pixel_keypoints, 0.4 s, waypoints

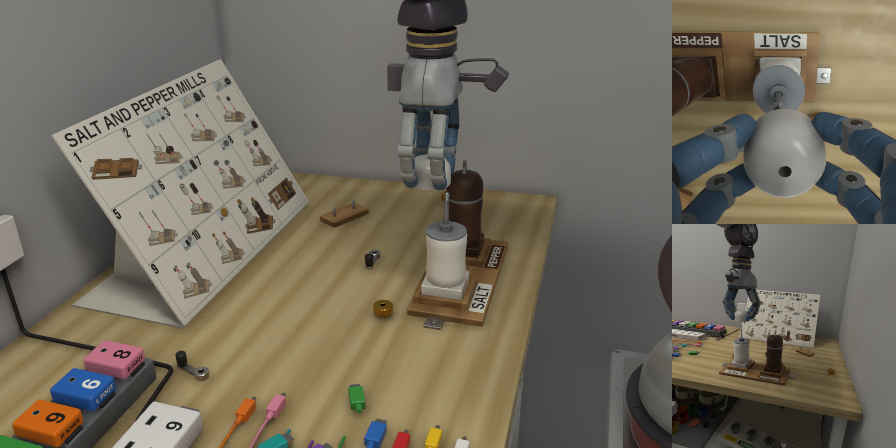R 120 -69 883, 5 90 44, -32 43 -84, 34, tips 19 -25 146, 18 25 146, -18 26 146, -18 -25 146. Base. Camera 1376, -6 -90 -44

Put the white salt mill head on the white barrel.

R610288501612417494606434508t499516495i500475491m500475491r500525491
